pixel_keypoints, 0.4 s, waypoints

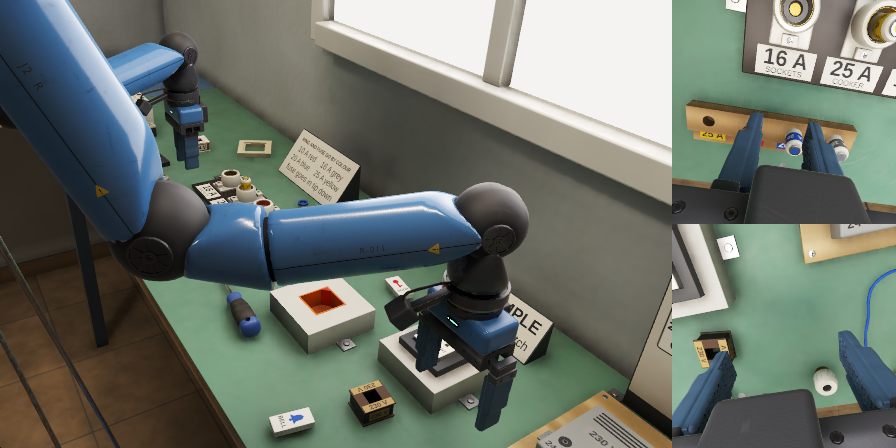R 140 190 708, -5 86 50, 53 45 -72, 94. L -312 -137 1278, -4 86 50, 53 44 -72, 38. Base. Camera 635, 4 -86 -50

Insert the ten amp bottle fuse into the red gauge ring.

R634618500 L320321503331410503321395503 B501500500
